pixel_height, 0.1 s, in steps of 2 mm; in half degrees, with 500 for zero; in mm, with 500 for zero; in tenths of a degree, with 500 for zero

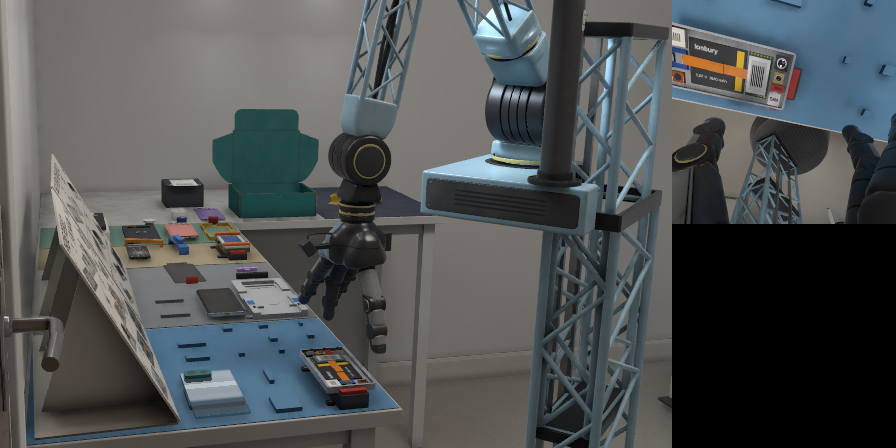R 42 464 1398, -1 100 -1, -46 0 89, 152, tips 0 -88 178, 30 124 157, 0 87 179, -30 125 157. Base. Camera 1336, 1 21 98, 100 -3 0

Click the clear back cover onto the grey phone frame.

R351322436500499500501t500496498i500500500m500502499r500500501 B500500500
